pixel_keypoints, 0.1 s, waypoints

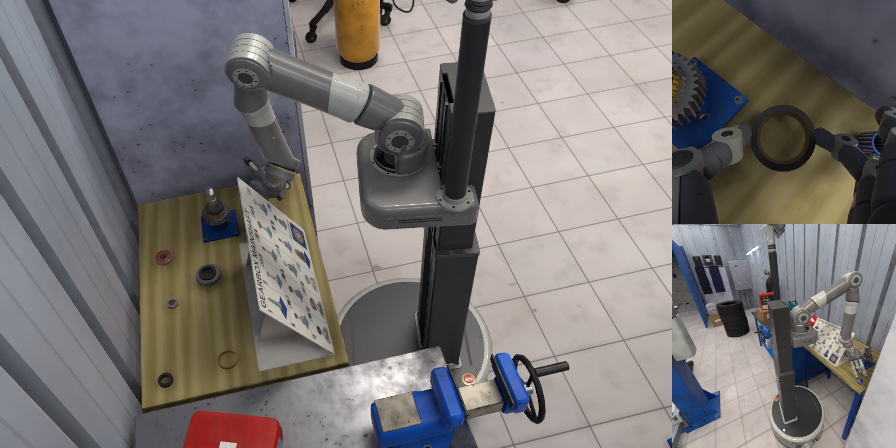R -252 -86 2019, -37 28 89, 66 -60 46, 64, tips 0 -46 174, 30 105 171, 0 42 174, -30 106 172. Base. Camera 1513, -6 -65 -76

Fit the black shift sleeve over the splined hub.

R420409467401447465414424465t500515497i500494504m500479495r500502499
